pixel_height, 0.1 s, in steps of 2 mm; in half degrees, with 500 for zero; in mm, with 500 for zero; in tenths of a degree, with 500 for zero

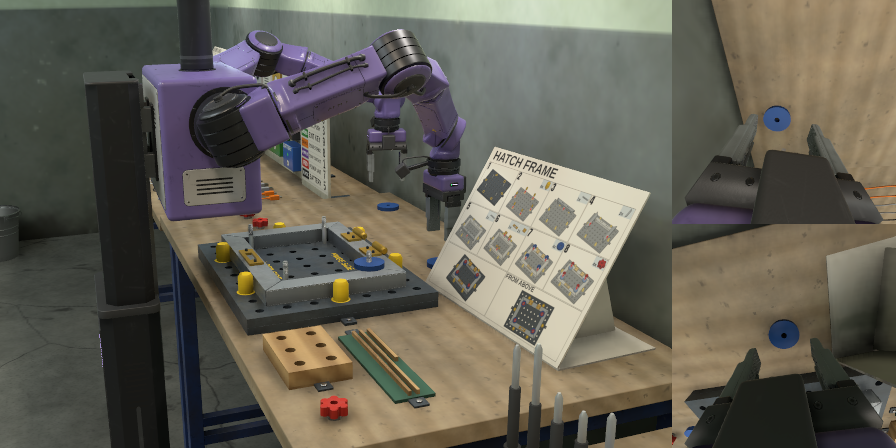R 215 485 1642, 0 100 -1, 33 -1 -94, 72. L 125 468 2086, 0 100 -1, -100 0 -8, 72. Base. Camera 1384, 0 27 96, 100 1 0

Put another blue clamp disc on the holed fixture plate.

R441243434500500500500 L386186440501500500500 B500500500
